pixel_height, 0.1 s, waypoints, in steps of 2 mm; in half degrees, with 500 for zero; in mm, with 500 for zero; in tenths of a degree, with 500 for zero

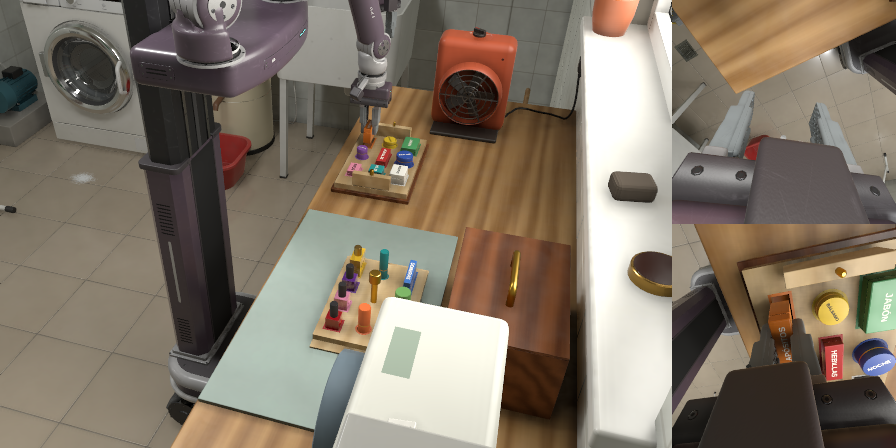R 95 802 1498, 0 100 1, 96 0 -28, 18. L 130 662 1772, 0 100 -1, -80 -1 -61, 60. Base. Camera 1722, 1 60 80, 100 -1 0

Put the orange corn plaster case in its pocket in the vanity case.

R368133451499500500482 L379034531501498500500 B500500500
